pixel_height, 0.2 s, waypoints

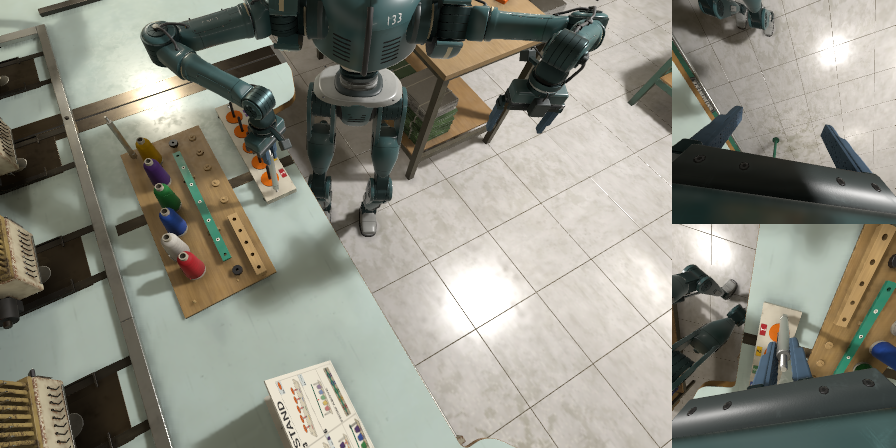R -162 866 652, 0 100 1, -54 0 -84, 17. L 447 683 618, 0 100 0, 100 0 -4, 110. Base. Camera 1068, 2 89 46, 100 -3 0

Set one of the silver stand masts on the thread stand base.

R269158195500500500484 L514125385 B500500500
